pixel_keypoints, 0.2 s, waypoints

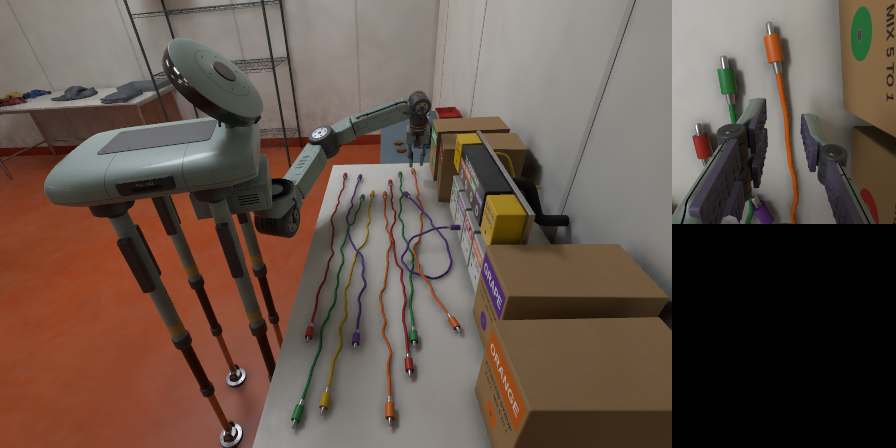R 324 -254 1382, 12 69 72, 97 6 -23, 28. Base. Camera 682, -8 -82 -56

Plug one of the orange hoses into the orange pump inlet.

R579363528572400525583400529 B500500500
